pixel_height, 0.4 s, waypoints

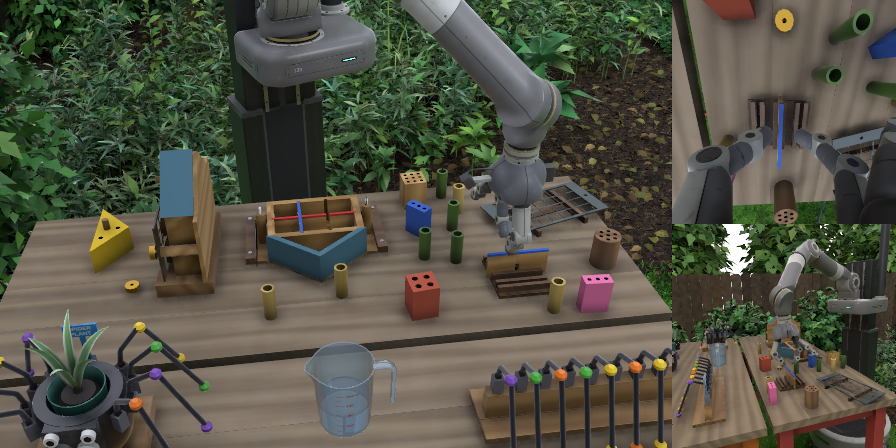R 295 762 1078, 0 100 8, -10 -8 99, 26, tips 0 -26 176, 30 123 159, 0 23 178, -30 125 157. Base. Camera 863, -2 56 83, 100 4 0

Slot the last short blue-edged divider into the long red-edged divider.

R508234101499500500501t500500500i500502499m500500500r500500500
